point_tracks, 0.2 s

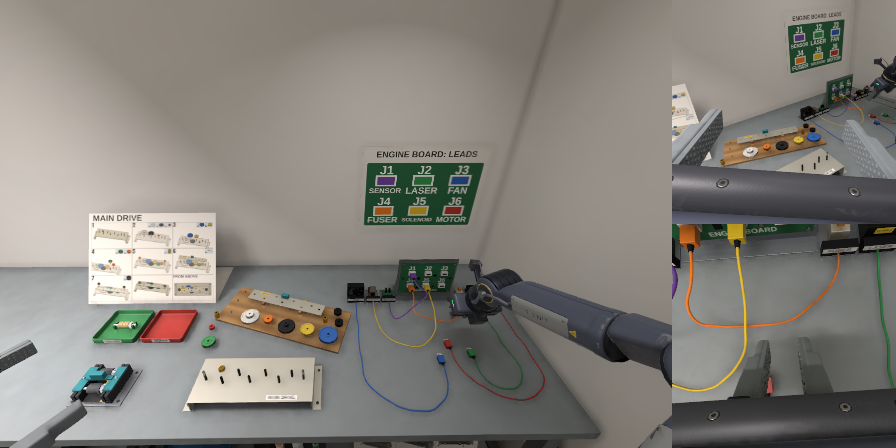R 344 252 773, -2 53 85, 100 -1 3, 25. L -333 180 314, 50 -36 79, 85 39 -36, 110. Base. Camera 682, 0 -87 -49
0: (477.2, 300.8, 0.671)
1: (449.8, 313.1, 0.773)
2: (465.6, 312.8, 0.774)
10: (-159.3, 503.6, 0.219)
11: (71.3, 417.9, 0.290)
12: (17.7, 349.4, 0.337)
base: (0.000, 0.000, 0.000)

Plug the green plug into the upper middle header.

0: (494.1, 320.4, 0.634)
1: (462.7, 331.1, 0.735)
2: (479.1, 330.6, 0.736)
10: (-159.8, 504.1, 0.219)
11: (71.1, 418.1, 0.290)
12: (17.4, 349.6, 0.337)
